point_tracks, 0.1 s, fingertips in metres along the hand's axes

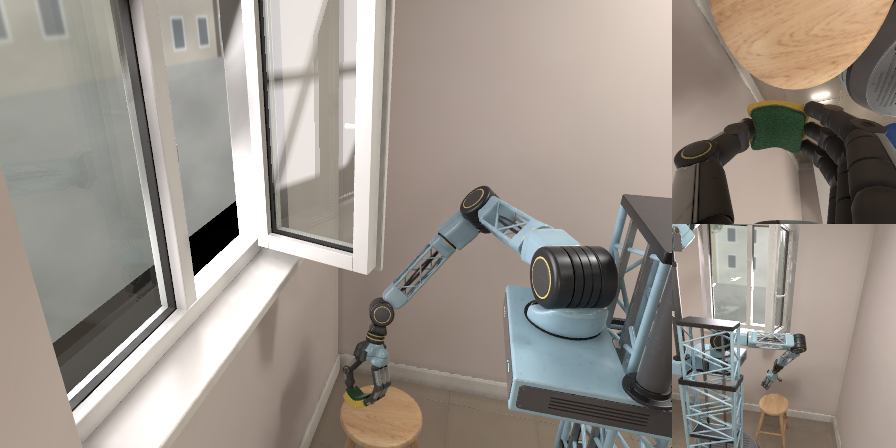R 88 556 1611, -22 97 7, 82 22 -52, 63, tips 0 -49 176, 30 35 179, 0 38 179, -30 35 178. Camera 1773, 0 -91 -41
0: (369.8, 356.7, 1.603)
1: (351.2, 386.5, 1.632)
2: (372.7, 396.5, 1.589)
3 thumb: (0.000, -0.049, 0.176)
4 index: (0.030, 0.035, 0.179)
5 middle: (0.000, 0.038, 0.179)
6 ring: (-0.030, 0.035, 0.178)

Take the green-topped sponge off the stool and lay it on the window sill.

0: (375.4, 356.2, 1.570)
1: (356.0, 387.6, 1.587)
2: (371.9, 396.8, 1.541)
3 thumb: (0.000, -0.043, 0.175)
4 index: (0.030, 0.034, 0.178)
5 middle: (0.000, 0.034, 0.178)
6 ring: (-0.030, 0.032, 0.178)
